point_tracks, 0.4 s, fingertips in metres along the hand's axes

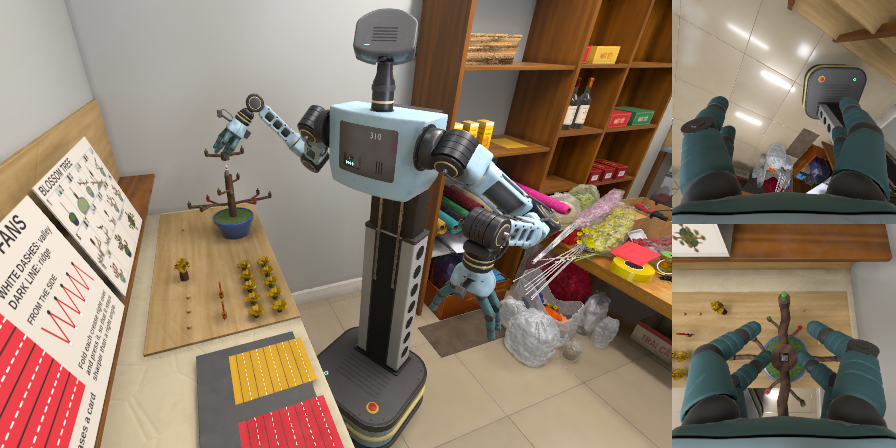R -438 -280 1322, -61 78 14, -37 -44 82, 46, tips 19 -31 131, 19 31 131, -19 21 130, -19 -21 130. L 286 203 772, -2 88 47, -76 -32 57, 112, tips 19 66 131, 19 -66 131, -19 -66 131, -19 66 131. Base. Camera 751, 2 -88 -47
0: (238.2, 123.9, 1.306)
1: (220.9, 151.9, 1.295)
2: (219.2, 147.3, 1.350)
3 thumb: (0.019, -0.031, 0.131)
4 index: (0.019, 0.031, 0.131)
5 middle: (-0.019, 0.021, 0.130)
6 ring: (-0.019, -0.021, 0.130)
10: (474.6, 269.8, 0.716)
11: (436.1, 300.8, 0.810)
12: (493.5, 328.5, 0.735)
13 thumb: (0.019, 0.066, 0.131)
14 index: (0.019, -0.066, 0.131)
15 middle: (-0.019, -0.066, 0.131)
16 ring: (-0.019, 0.066, 0.131)
base: (0.000, 0.000, 0.000)

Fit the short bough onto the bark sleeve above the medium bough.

0: (239.0, 126.8, 1.314)
1: (222.0, 154.9, 1.303)
2: (220.3, 150.2, 1.358)
5 middle: (-0.019, 0.004, 0.124)
6 ring: (-0.019, -0.004, 0.124)
10: (474.4, 269.9, 0.716)
11: (435.9, 300.9, 0.810)
12: (493.4, 328.6, 0.735)
